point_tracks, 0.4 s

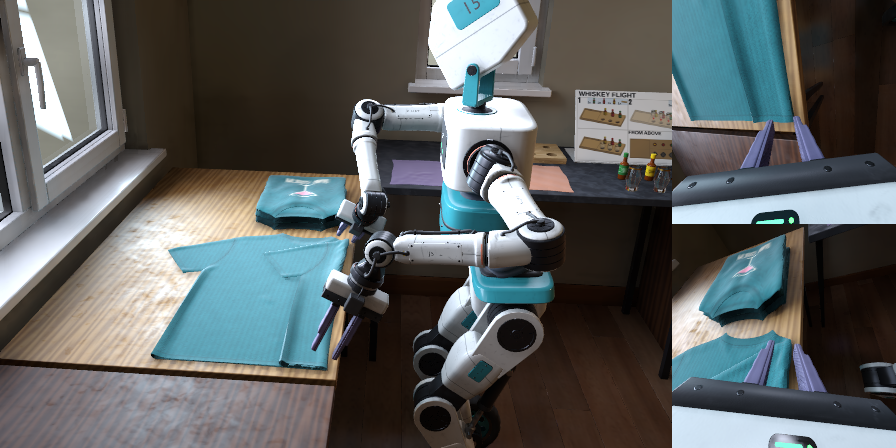R 33 31 2027, -24 32 92, 90 42 9, 36. L -20 261 1468, -42 82 39, 90 42 9, 36. Base. Camera 1651, 2 -92 -39
0: (357.8, 220.3, 1.917)
1: (337.9, 229.6, 2.024)
2: (355.1, 237.8, 2.029)
10: (350.1, 302.9, 1.422)
11: (337.5, 352.5, 1.471)
12: (313.4, 341.6, 1.466)
base: (0.000, 0.000, 0.000)

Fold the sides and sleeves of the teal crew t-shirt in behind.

0: (366.7, 216.2, 1.881)
1: (343.5, 224.6, 1.988)
2: (366.1, 235.1, 1.995)
10: (363.4, 289.0, 1.405)
11: (353.8, 341.0, 1.455)
12: (322.8, 327.1, 1.449)
